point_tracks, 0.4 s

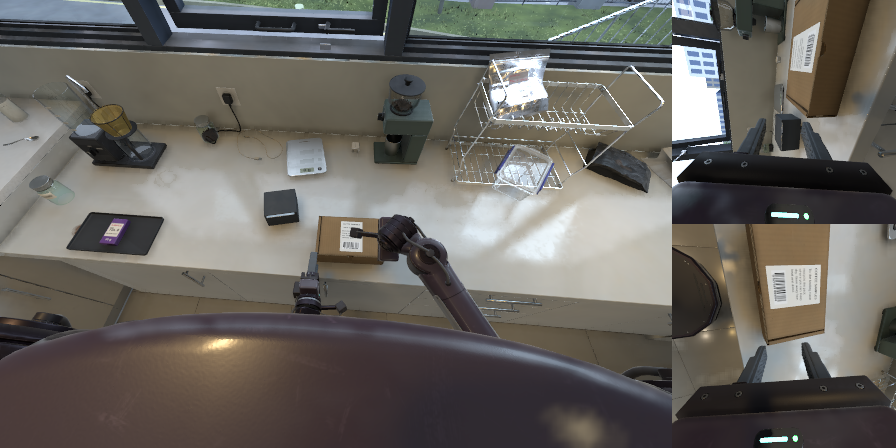R 136 57 740, 2 17 98, 4 -98 17, 50. L -66 115 749, 5 -71 70, -1 70 71, 51. Base. Camera 839, 0 -49 -87
0: (388.7, 237.6, 0.622)
1: (380.8, 254.0, 0.734)
2: (381.0, 230.6, 0.746)
10: (308.4, 297.9, 0.665)
11: (313.8, 268.0, 0.775)
12: (312.6, 254.0, 0.724)
base: (0.000, 0.000, 0.000)

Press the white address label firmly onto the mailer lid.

done
